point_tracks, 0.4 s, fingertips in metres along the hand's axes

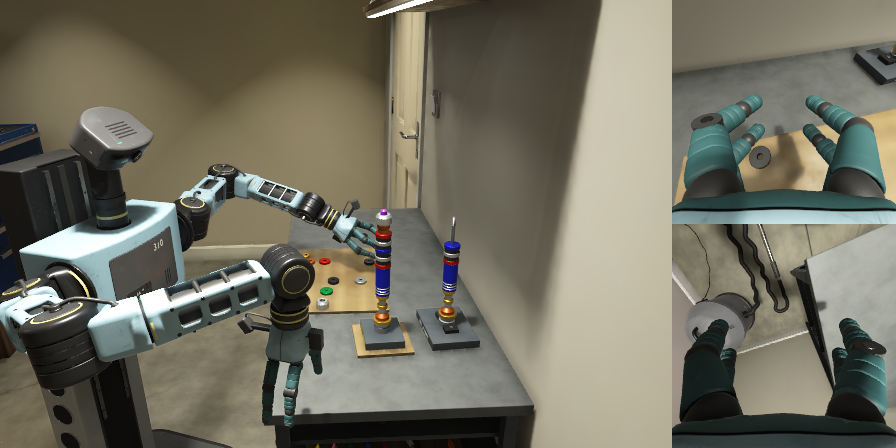R -69 275 814, 2 93 36, 31 -35 88, 112, tips 19 -66 131, 19 66 131, -19 66 131, -19 -66 131. L 117 62 1416, 87 50 -1, -22 36 -91, 44, tips 19 30 131, 19 -30 131, -19 -31 131, -19 31 131. Base. Camera 658, -2 -93 -36
0: (289.5, 326.9, 0.770)
1: (276.8, 416.3, 0.755)
2: (307.5, 364.5, 0.872)
3 thumb: (0.019, -0.066, 0.131)
4 index: (0.019, 0.066, 0.131)
5 middle: (-0.019, 0.066, 0.131)
6 ring: (-0.019, -0.066, 0.131)
10: (339.6, 223.9, 1.417)
11: (373.9, 249.1, 1.387)
12: (377.1, 240.3, 1.445)
13 thumb: (0.019, 0.030, 0.131)
14 index: (0.019, -0.030, 0.131)
15 middle: (-0.019, -0.031, 0.131)
16 ring: (-0.019, 0.031, 0.131)
base: (0.000, 0.000, 0.000)

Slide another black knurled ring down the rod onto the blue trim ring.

0: (289.5, 327.0, 0.770)
1: (276.8, 416.4, 0.755)
2: (307.5, 364.6, 0.872)
10: (334.7, 226.7, 1.454)
11: (368.7, 251.1, 1.432)
12: (370.4, 242.2, 1.491)
15 middle: (-0.019, -0.030, 0.131)
